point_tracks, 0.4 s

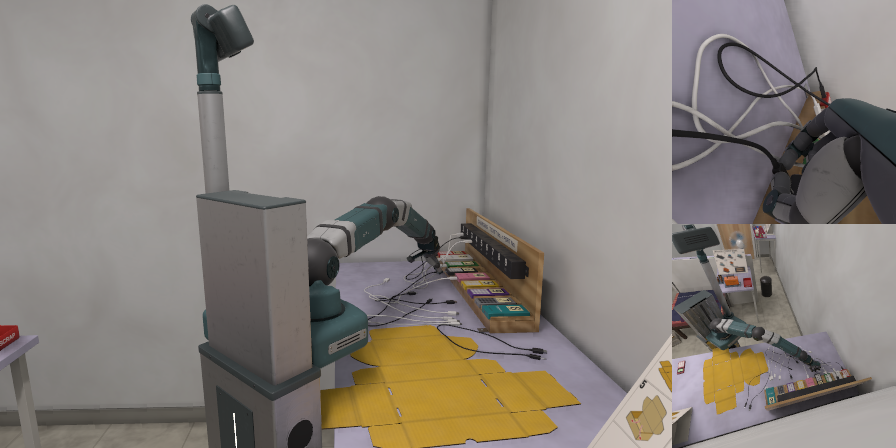R 392 185 1737, 51 84 20, -1 -23 97, 0, tips 17 36 106, 18 56 108, 7 45 63. Base. Camera 580, -3 -98 -20
0: (424.1, 245.9, 1.713)
1: (439.7, 273.0, 1.728)
2: (438.5, 271.3, 1.747)
3: (0.017, 0.036, 0.106)
4: (0.018, 0.056, 0.108)
5: (0.007, 0.045, 0.063)
base: (0.000, 0.000, 0.000)

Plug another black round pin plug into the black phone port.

0: (428.4, 245.9, 1.715)
1: (444.0, 273.1, 1.729)
2: (442.8, 271.4, 1.748)
3: (0.018, 0.044, 0.102)
4: (0.020, 0.047, 0.103)
